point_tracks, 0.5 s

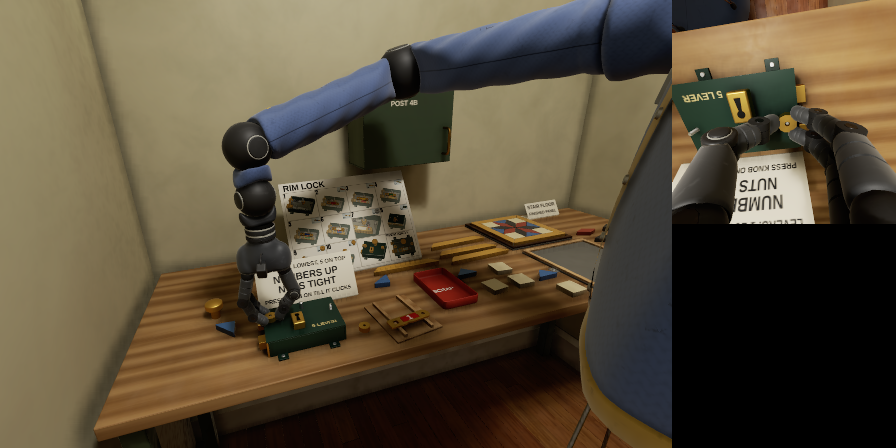R -141 195 731, 5 94 34, -99 8 -7, 11, tips 0 -16 176, 15 17 178, -15 17 177. Base. Camera 484, -5 -94 -34
0: (264.0, 262.6, 0.690)
1: (278.0, 310.8, 0.732)
2: (263.8, 312.2, 0.730)
3: (0.000, -0.016, 0.176)
4: (0.015, 0.017, 0.178)
5: (-0.015, 0.017, 0.177)
base: (0.000, 0.000, 0.000)

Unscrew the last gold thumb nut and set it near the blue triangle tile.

0: (262.9, 261.6, 0.691)
1: (272.6, 308.1, 0.741)
2: (266.8, 313.1, 0.724)
3: (0.000, 0.010, 0.163)
4: (0.015, -0.002, 0.169)
5: (-0.015, -0.001, 0.169)
